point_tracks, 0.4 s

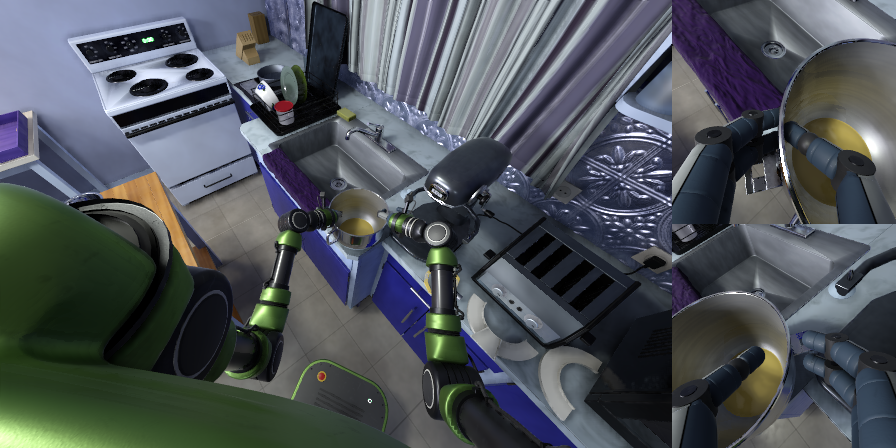R 195 -41 858, -6 -31 95, 99 9 9, 33, tips 0 -26 146, 12 24 147, -12 24 147. L -21 -47 930, 15 -22 96, 99 7 -14, 0, tips 0 6 144, 12 -8 146, -12 -7 146. Base. Head 23 55. Camera 1786, 0 -57 -82
0: (401.7, 221.9, 0.744)
1: (383.5, 210.5, 0.855)
2: (398.2, 212.0, 0.860)
3: (0.000, -0.026, 0.146)
4: (0.012, 0.024, 0.147)
5: (-0.012, 0.024, 0.147)
10: (323.2, 216.7, 0.814)
11: (332.1, 210.7, 0.928)
12: (326.9, 210.4, 0.931)
13: (0.000, 0.006, 0.144)
14: (0.012, -0.008, 0.146)
15: (-0.012, -0.007, 0.146)
base: (0.000, 0.000, 0.000)
head: (0.405, 0.956)

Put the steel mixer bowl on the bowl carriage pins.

0: (399.8, 218.7, 0.752)
1: (380.2, 208.0, 0.862)
2: (394.9, 208.8, 0.868)
3: (0.000, -0.027, 0.146)
4: (0.012, 0.026, 0.147)
5: (-0.012, 0.026, 0.147)
10: (322.6, 215.9, 0.814)
11: (332.2, 210.3, 0.928)
12: (327.0, 209.8, 0.931)
13: (0.000, -0.023, 0.123)
14: (0.012, 0.021, 0.130)
15: (-0.012, 0.021, 0.130)
base: (0.000, 0.000, 0.001)
